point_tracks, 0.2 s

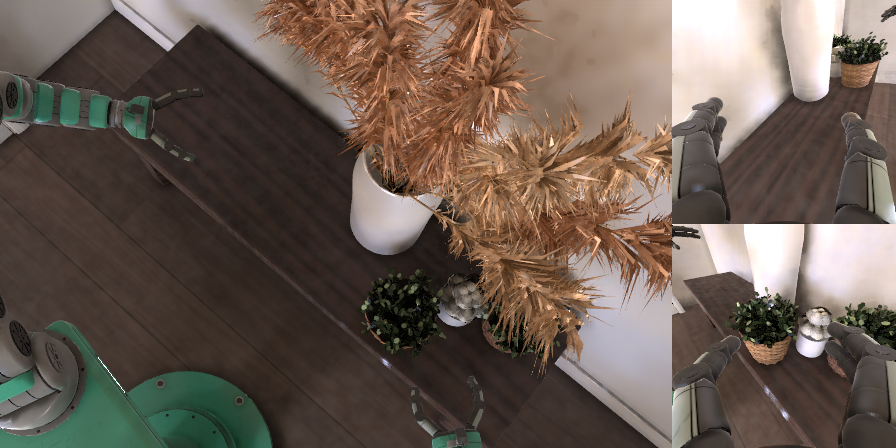R 221 337 1301, -11 -80 58, 99 -15 -2, 96, tips 0 -59 146, 12 55 147, -12 55 147. L -324 -224 1449, 97 11 21, -11 99 -5, 126, tips 0 75 145, 12 -74 147, -12 -74 147. Camera 1591, 2 -29 -96
0: (456.9, 448.4, 1.231)
1: (415.7, 392.7, 1.302)
2: (472.4, 384.6, 1.299)
3: (0.000, -0.059, 0.146)
4: (0.012, 0.055, 0.147)
5: (-0.012, 0.055, 0.147)
10: (136.9, 115.9, 1.424)
11: (188.0, 155.8, 1.445)
12: (195.6, 92.2, 1.453)
13: (0.000, 0.075, 0.145)
14: (0.012, -0.074, 0.147)
15: (-0.012, -0.074, 0.147)

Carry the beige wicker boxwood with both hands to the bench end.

0: (453.3, 446.5, 1.235)
1: (416.7, 391.4, 1.312)
2: (466.1, 384.5, 1.307)
3: (0.000, -0.053, 0.146)
4: (0.012, 0.044, 0.147)
5: (-0.012, 0.044, 0.147)
10: (148.5, 125.0, 1.411)
11: (197.1, 168.4, 1.448)
12: (207.9, 105.7, 1.460)
